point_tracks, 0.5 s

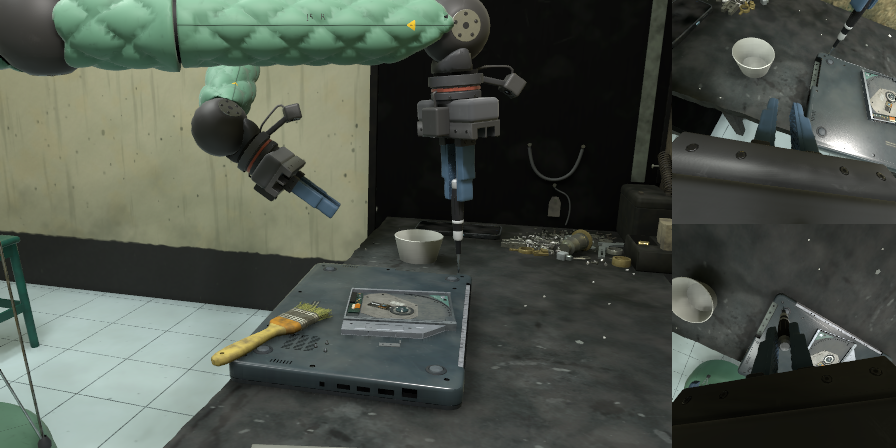R 165 -45 802, 7 97 23, 48 17 -86, 15. L -9 -26 925, 81 59 3, -13 23 -96, 16. Camera 292, 0 -97 -24
0: (455.0, 98.8, 0.775)
1: (449.2, 188.2, 0.817)
2: (466.2, 191.2, 0.787)
10: (266.0, 160.4, 0.921)
11: (327.3, 208.5, 0.907)
12: (330.6, 203.6, 0.942)

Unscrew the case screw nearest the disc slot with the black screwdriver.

0: (454.3, 103.7, 0.775)
1: (452.0, 193.5, 0.811)
2: (461.3, 195.4, 0.794)
10: (266.0, 160.3, 0.921)
11: (327.3, 208.4, 0.907)
12: (330.6, 203.6, 0.942)
